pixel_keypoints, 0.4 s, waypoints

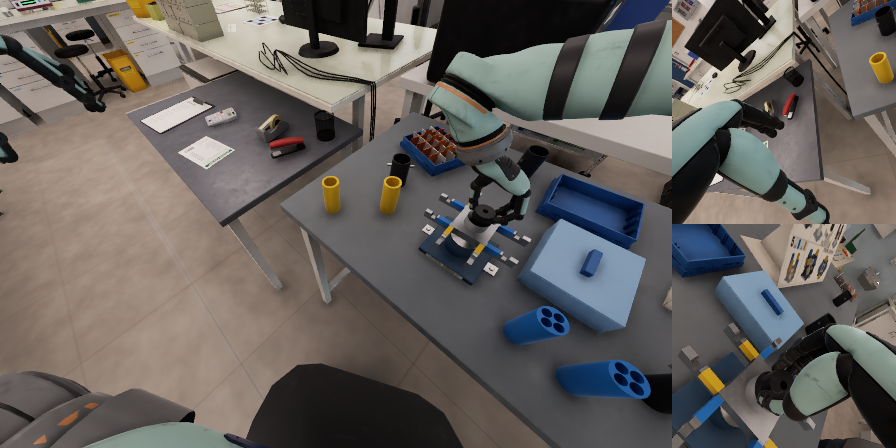R 259 -25 390, 6 59 81, 80 45 -39, 23, tips 15 23 104, 18 56 105, 3 60 106. L -309 -108 244, 5 59 80, -26 78 -56, 81, tips 13 10 103, 18 -89 104, 3 -90 105. Base. Camera 439, -5 -59 -80

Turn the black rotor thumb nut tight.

R692393495644472495651489496t498522492i499486495m500487496 L089116494167394497257318497 B500500500
